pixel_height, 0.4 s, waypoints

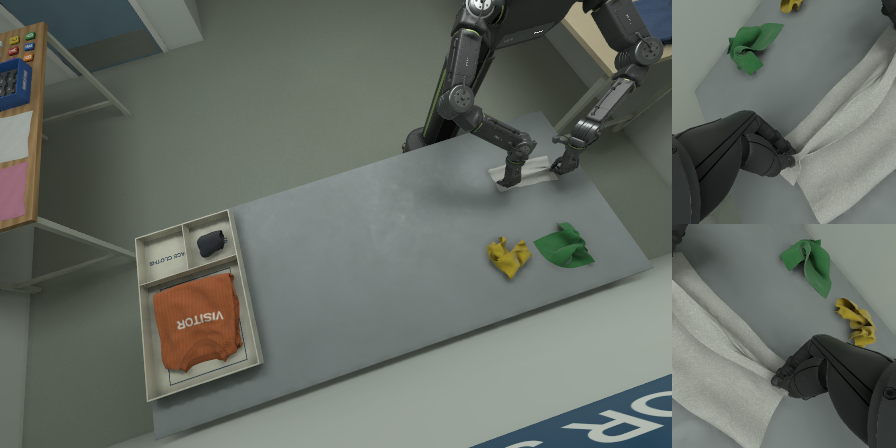R 621 1152 610, -9 95 29, 29 30 -91, 0, tips 11 40 103, 18 36 103, 2 47 108, -10 39 103, -24 40 92. L 822 1151 655, -5 95 31, -13 -31 94, 0, tips 12 -35 104, 18 -44 106, 2 -43 106, -11 -38 102, -23 -40 92. Base. Camera 1187, -6 93 35, 100 7 0

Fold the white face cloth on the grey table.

R503179033498500500501t508537473i496480487m502481489r500500500l500500500 L552167034497500500500t507459472i496527485m502513492r500500500l500500500
